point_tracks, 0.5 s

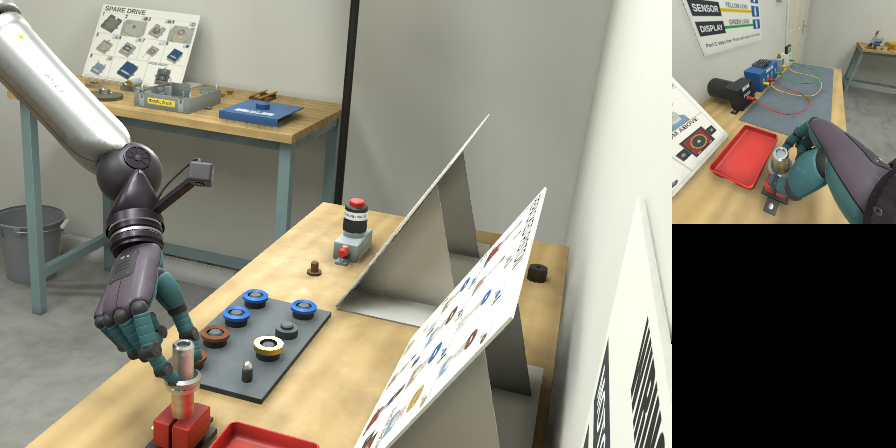R -168 150 824, 46 88 14, -27 29 -92, 25, tips 15 19 124, 15 72 125, 6 45 63, -10 43 56, -22 42 51. Base. Camera 536, 8 -94 -34
0: (124.5, 264.9, 0.807)
1: (188.9, 352.1, 0.845)
2: (169.9, 371.0, 0.804)
3: (0.015, 0.019, 0.124)
4: (0.015, 0.072, 0.125)
5: (0.006, 0.045, 0.063)
6: (-0.010, 0.043, 0.056)
7: (-0.022, 0.042, 0.051)
base: (0.000, 0.000, 0.000)

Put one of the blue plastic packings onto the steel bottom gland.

0: (138.3, 172.1, 0.826)
1: (203.7, 253.6, 0.886)
2: (188.4, 275.1, 0.824)
3: (0.015, 0.005, 0.124)
4: (0.015, 0.088, 0.125)
5: (0.006, 0.044, 0.073)
6: (-0.010, 0.040, 0.062)
7: (-0.021, 0.039, 0.058)
